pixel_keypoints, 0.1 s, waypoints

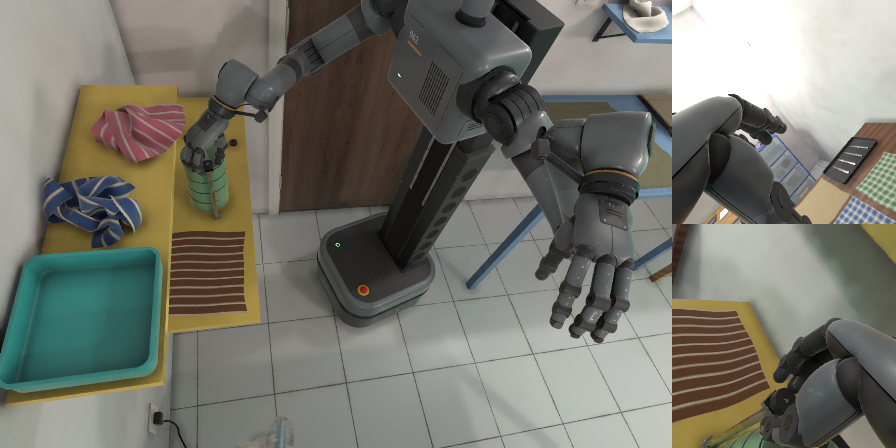R -314 -147 1016, -18 58 80, -67 52 -53, 33, tips 17 22 124, 26 71 125, 6 71 124, -13 40 66. L 283 91 531, -28 86 42, 20 -38 90, 96, tips 17 13 122, 29 -106 123, 6 -107 125, -18 -107 121. Base. Camera 1026, 14 -56 -82

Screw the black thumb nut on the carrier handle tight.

R369355500382400503364420497t500499500i500500500m500500500r500501499 L768483499705571500731643499 B500500500
